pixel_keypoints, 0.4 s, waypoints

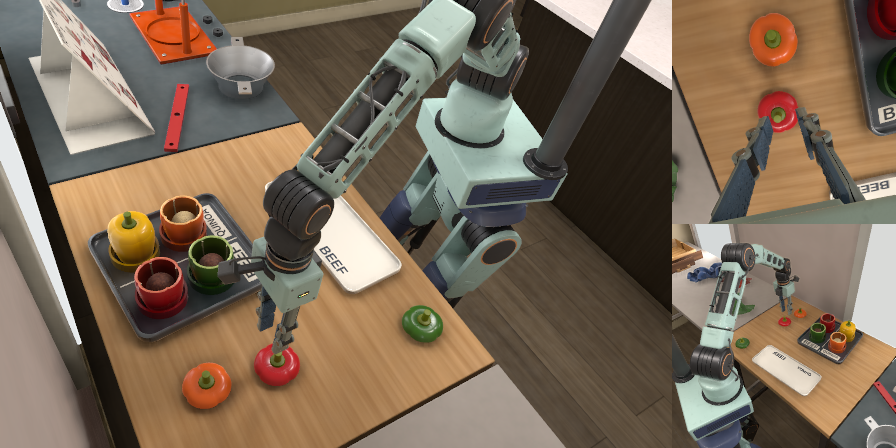R -99 169 881, -19 69 70, -55 -66 51, 36. Base. Camera 872, 12 -67 -73

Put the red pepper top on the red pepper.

R452601504452689503434650503 B500500500
